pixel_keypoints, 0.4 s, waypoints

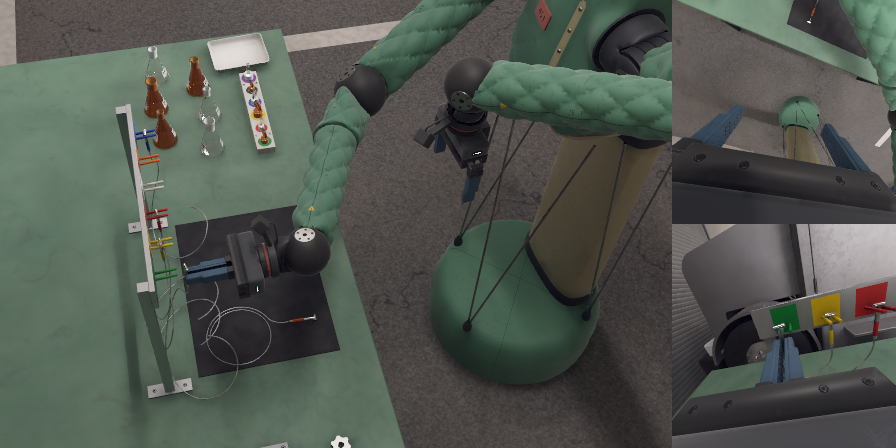R -255 91 1545, -97 20 -16, -25 -77 58, 4. L 208 -95 1543, -3 60 80, -34 -76 56, 110. Camera 1631, 3 -60 -80

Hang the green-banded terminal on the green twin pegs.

R421553500356582506355570504 L626349500601380500631459500
